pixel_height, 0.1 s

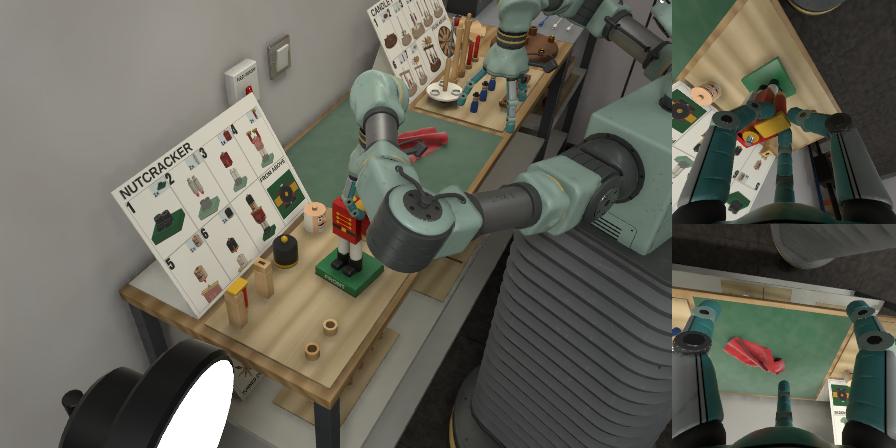R 355 689 1168, 0 100 0, -80 0 -60, 142, tips 0 -82 147, 71 41 147, -71 41 147. L 61 722 857, -2 100 1, 79 3 -62, 21, tips 0 13 145, 19 -9 147, -19 -10 147. Base. Camera 931, 0 66 75, 100 1 0

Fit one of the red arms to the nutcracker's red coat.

R497106242 L371207212500500500508t500506500i502499500m497498500 B500500500
